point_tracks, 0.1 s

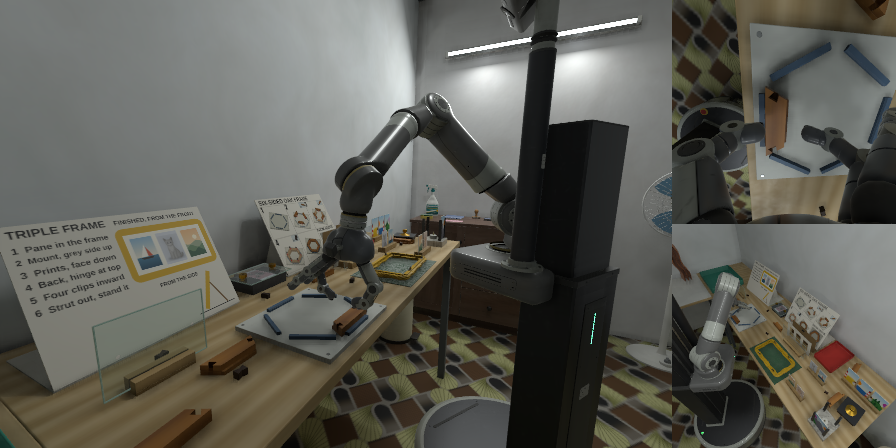R 15 179 723, -12 98 15, -86 -18 49, 44, tips 0 -35 158, 30 124 157, 0 32 160, -30 124 157. Base. Camera 361, 0 -99 -16
0: (348.3, 250.1, 0.705)
1: (353.9, 304.9, 0.707)
2: (329.8, 296.6, 0.738)
3: (0.000, -0.035, 0.158)
4: (0.030, 0.124, 0.157)
5: (0.000, 0.032, 0.160)
6: (-0.030, 0.124, 0.157)
base: (0.000, 0.000, 0.000)

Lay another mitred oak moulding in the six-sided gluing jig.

0: (334.8, 246.8, 0.710)
1: (344.4, 302.1, 0.694)
2: (320.7, 297.9, 0.724)
4: (0.030, 0.125, 0.157)
5: (0.000, 0.031, 0.160)
6: (-0.030, 0.125, 0.157)
